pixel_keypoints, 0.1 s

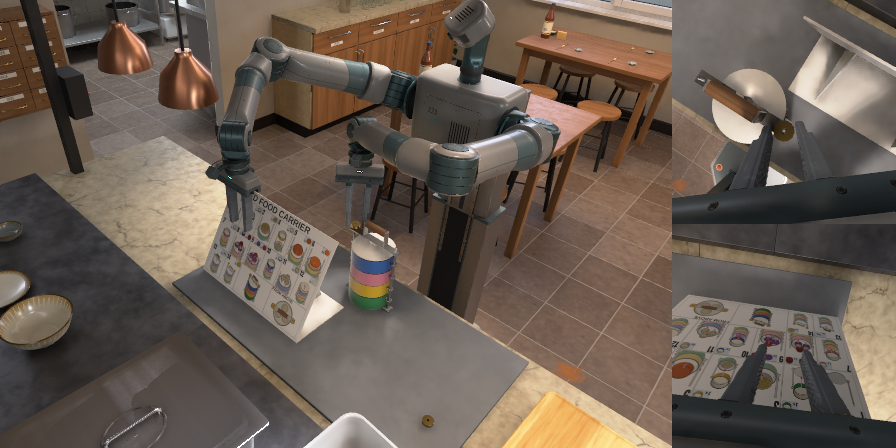R -262 -6 1439, -4 81 59, -73 -43 53, 49. L 56 -5 1465, -6 94 34, -100 -7 2, 33. Base. Camera 1102, 4 -81 -59

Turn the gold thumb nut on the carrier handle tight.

R402440500 L522434497510495500528497499 B500500500
